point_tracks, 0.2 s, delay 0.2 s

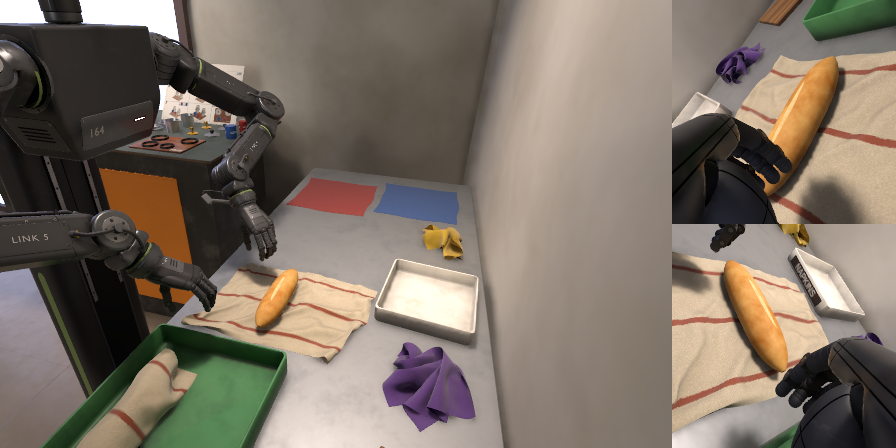R -280 153 718, -1 88 48, 95 -14 27, 49, tips 12 9 104, 18 70 106, 3 70 105, -10 71 102, -23 72 92. L -198 67 928, -1 89 46, -71 -33 62, 49, tips 12 -9 105, 17 -70 105, 4 -70 105, -11 -71 102, -22 -69 93. Base. Camera 1383, 3 -88 -48
0: (176.8, 249.7, 0.661)
1: (169.8, 306.3, 0.709)
2: (207.8, 299.1, 0.728)
3: (0.012, 0.009, 0.104)
4: (0.018, 0.070, 0.106)
5: (0.003, 0.070, 0.105)
6: (-0.010, 0.071, 0.102)
7: (-0.023, 0.072, 0.092)
10: (250.2, 206.2, 0.873)
11: (247.1, 245.2, 0.949)
12: (263.3, 255.5, 0.907)
13: (0.012, -0.009, 0.105)
14: (0.017, -0.070, 0.105)
15: (0.004, -0.070, 0.105)
16: (-0.011, -0.071, 0.102)
17: (-0.022, -0.069, 0.093)
base: (0.000, 0.000, 0.000)

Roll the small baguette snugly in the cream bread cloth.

0: (192.3, 249.3, 0.722)
1: (184.9, 302.0, 0.768)
2: (219.6, 294.0, 0.792)
3: (0.013, 0.008, 0.104)
10: (246.1, 211.1, 0.897)
11: (244.4, 248.2, 0.975)
12: (257.5, 259.6, 0.928)
13: (0.013, -0.008, 0.105)
14: (0.018, -0.070, 0.105)
15: (0.004, -0.069, 0.105)
16: (-0.011, -0.070, 0.102)
17: (-0.024, -0.072, 0.092)
